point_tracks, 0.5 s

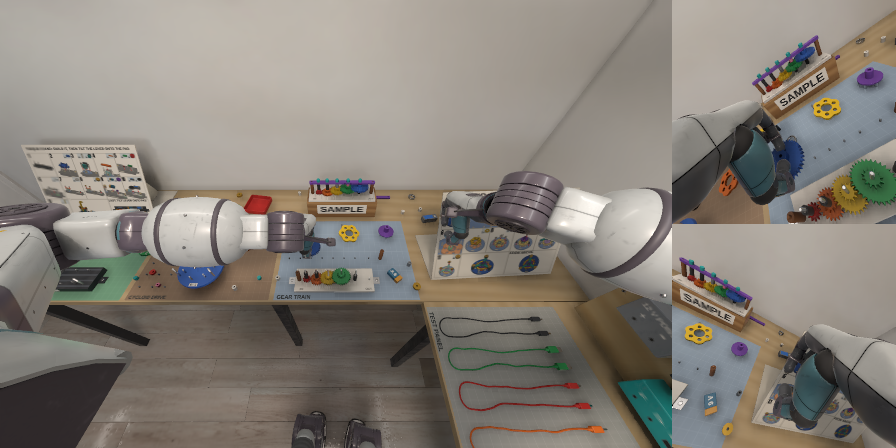R 302 19 614, 0 64 76, 15 -76 64, 10, tips 24 37 133, 26 80 135, 9 54 93. L -88 71 726, 0 64 77, 0 77 -64, 7, tips 24 -36 133, 27 -73 135, 8 -55 79. Base. Head 9 50. Camera 710, 0 -64 -76
0: (464.6, 198.1, 0.522)
1: (446.1, 234.3, 0.604)
2: (444.3, 225.9, 0.623)
3: (0.024, 0.037, 0.133)
4: (0.026, 0.080, 0.135)
5: (0.009, 0.054, 0.093)
10: (304.1, 220.8, 0.634)
11: (307.5, 248.4, 0.717)
12: (308.2, 241.4, 0.735)
13: (0.024, -0.036, 0.133)
14: (0.027, -0.073, 0.135)
15: (0.008, -0.055, 0.079)
base: (0.000, 0.000, 0.000)
head: (0.150, 0.871)

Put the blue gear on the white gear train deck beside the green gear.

0: (464.8, 198.0, 0.522)
1: (446.3, 234.3, 0.604)
2: (444.4, 225.7, 0.623)
4: (0.026, 0.079, 0.135)
10: (344.2, 235.6, 0.602)
11: (342.8, 261.7, 0.687)
12: (342.7, 256.1, 0.700)
13: (0.025, -0.040, 0.132)
14: (0.028, -0.068, 0.133)
